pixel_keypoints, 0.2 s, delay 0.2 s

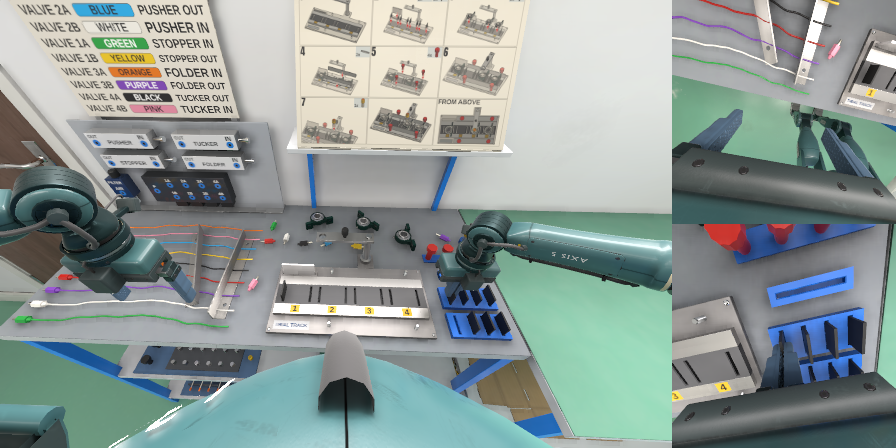R 284 164 582, 1 72 69, 100 2 -3, 3. L -317 122 415, 0 72 69, 100 2 -2, 110. Base. Head 2 44. Camera 564, 0 -72 -70

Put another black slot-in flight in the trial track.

R611539454591587461597587461 L274536499356603500283600500
